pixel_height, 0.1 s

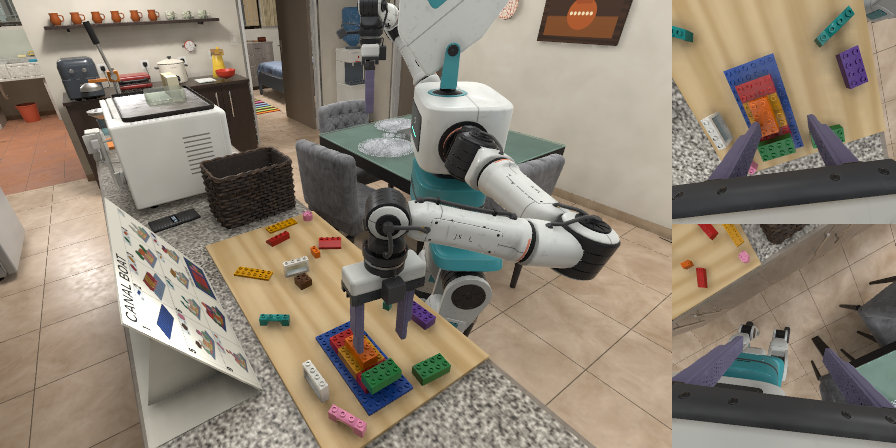R 95 268 1144, 0 100 0, 8 0 100, 128. L 65 521 452, 0 100 0, 94 0 35, 74. Base. Camera 601, -2 52 85, 100 3 0

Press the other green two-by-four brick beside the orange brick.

R368102333 L379336080501500500500 B500500500
